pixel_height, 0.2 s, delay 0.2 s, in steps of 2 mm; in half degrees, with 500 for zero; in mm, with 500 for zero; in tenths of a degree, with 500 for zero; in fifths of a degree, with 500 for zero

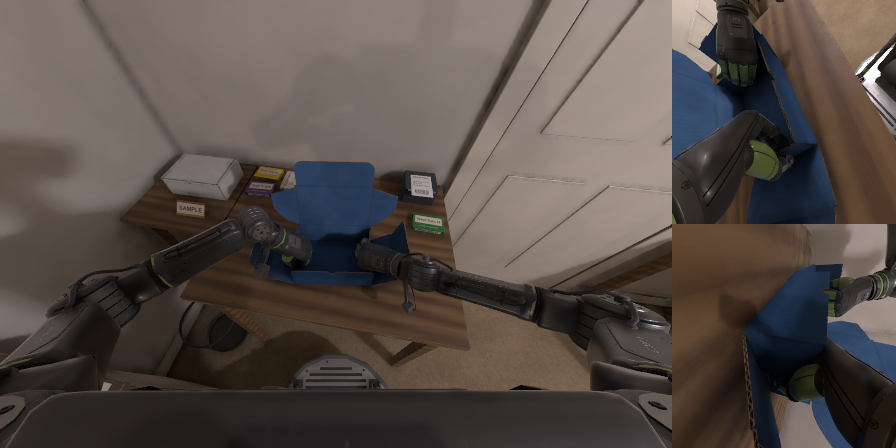R 101 620 369, 1 64 77, -100 0 2, 0, tips 16 40 124, 20 53 125, 4 53 126, -12 52 122, -27 52 109. L -122 612 321, -23 97 7, -97 -22 -13, 0, tips 14 -38 123, 20 -51 123, 4 -53 125, -13 -53 122, -28 -52 109. Base. Head 0 52. Camera 1412, 0 79 61, 100 0 0

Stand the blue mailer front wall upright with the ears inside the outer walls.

R367251394502500500500t499517493i500492497m500492496r501497498l502498499 L293260413499499500505t500502500i500498500m500498500r500498500l500497500 B500500500
